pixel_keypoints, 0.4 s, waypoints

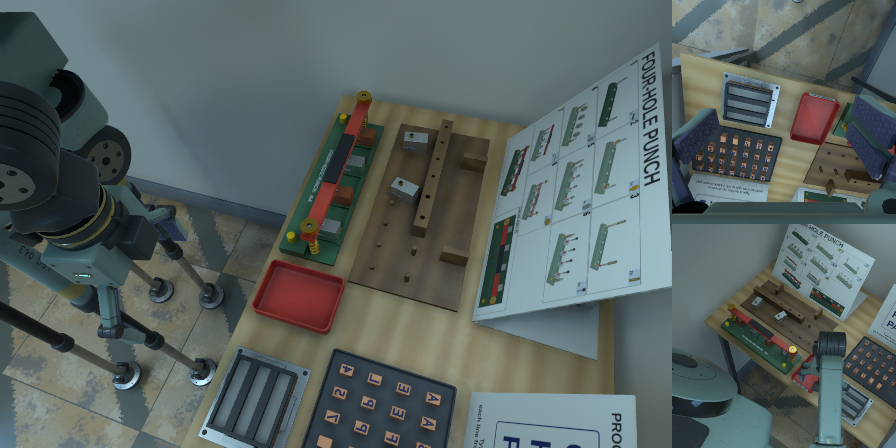R -219 73 499, 7 52 85, 8 -85 51, 120. Base. Camera 687, -7 -52 -85

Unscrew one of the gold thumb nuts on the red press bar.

R266515500301674500337514500 B518536447
